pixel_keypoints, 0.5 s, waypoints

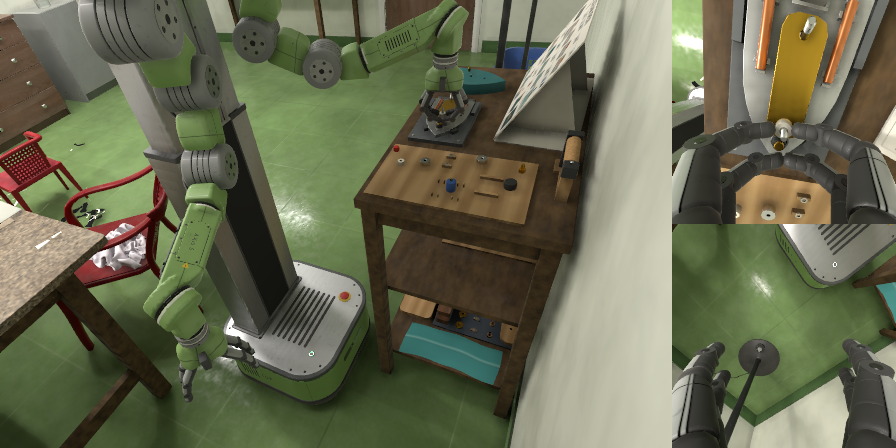R -249 320 883, 14 73 67, 89 -39 24, 126, tips 18 -74 147, 18 74 147, -18 74 147, -18 -74 147. L 287 -283 1112, 13 73 67, 95 10 -29, 14, tips 18 14 130, 18 -16 131, -18 -7 131, -18 7 131. Base. Camera 1483, -14 -73 -67

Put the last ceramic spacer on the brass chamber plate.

R365676500t500500500i500500500m500500500r500500500 L606279500612343499596343501t500503499i500497500m500492499r500509499 B500500500
